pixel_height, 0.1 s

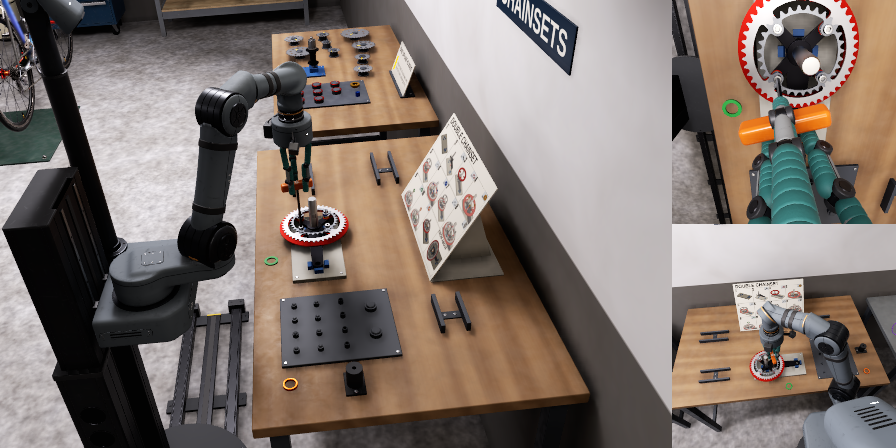R -147 880 1462, -1 100 1, 67 0 74, 27. Base. Camera 1070, -3 57 82, 100 5 0

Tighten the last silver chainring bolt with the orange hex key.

R296185190499546501473 B500500500
